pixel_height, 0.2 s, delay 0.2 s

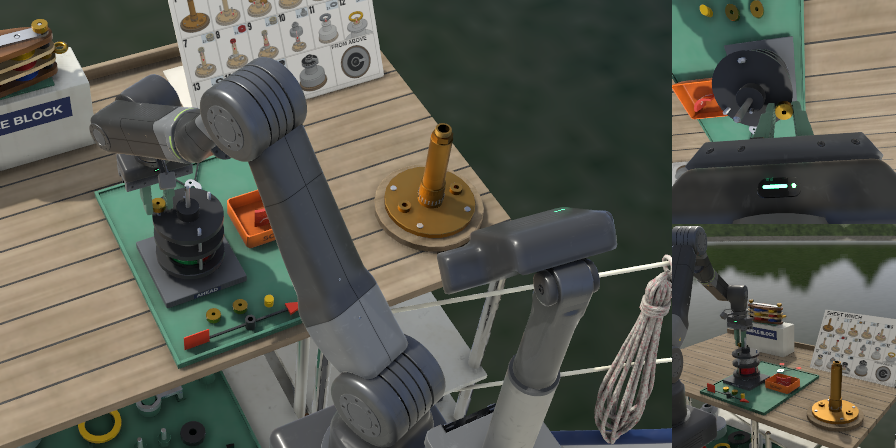R -205 1406 1239, 0 100 0, -90 0 -43, 24. Base. Camera 1580, 5 76 65, 100 -6 0

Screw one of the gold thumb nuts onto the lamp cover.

R157203171500481500476 B500500500
